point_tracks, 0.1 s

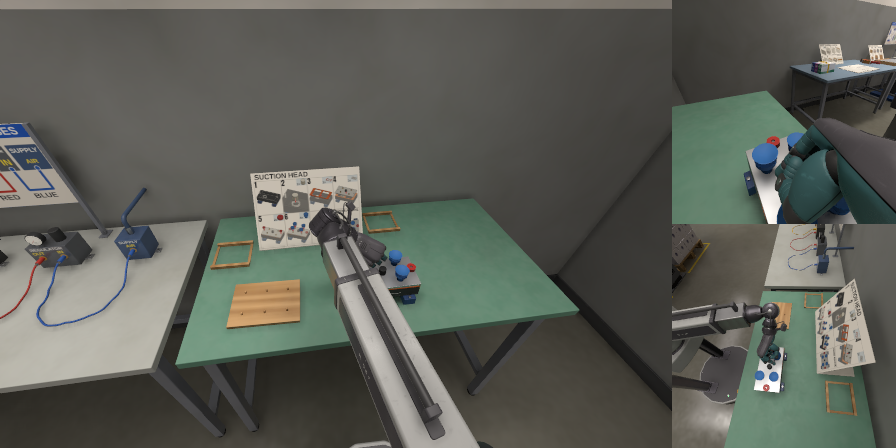R 138 92 858, 36 32 88, 80 38 -46, 0, tips 22 45 80, 17 52 120, 6 36 87, -9 32 78, -20 32 71. Base. Camera 1612, 0 -77 -63
0: (368.6, 242.2, 0.753)
1: (375.3, 250.3, 0.863)
2: (380.7, 253.0, 0.853)
3: (0.022, 0.045, 0.080)
4: (0.017, 0.052, 0.120)
5: (0.006, 0.036, 0.087)
6: (-0.009, 0.032, 0.078)
7: (-0.020, 0.032, 0.071)
base: (0.000, 0.000, 0.000)

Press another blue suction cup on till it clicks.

0: (381.9, 241.4, 0.758)
1: (386.9, 249.5, 0.868)
2: (392.4, 252.2, 0.859)
3: (0.021, 0.045, 0.079)
4: (0.017, 0.051, 0.120)
6: (-0.009, 0.031, 0.078)
7: (-0.019, 0.032, 0.071)
